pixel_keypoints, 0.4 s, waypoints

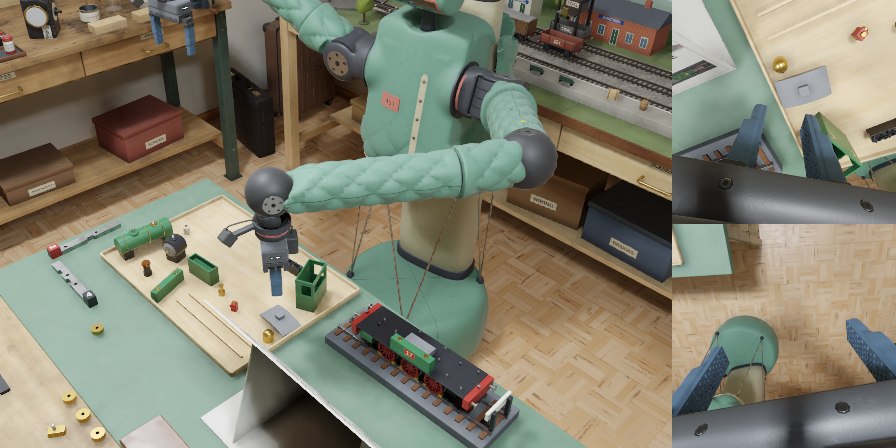R -412 -459 1811, 0 80 60, -79 -37 49, 110. L -115 112 1357, 0 80 60, -15 -59 79, 33. Base. Camera 1047, 1 -80 -60

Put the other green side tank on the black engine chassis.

R333162500 L375490547374552542387573548 B500500500
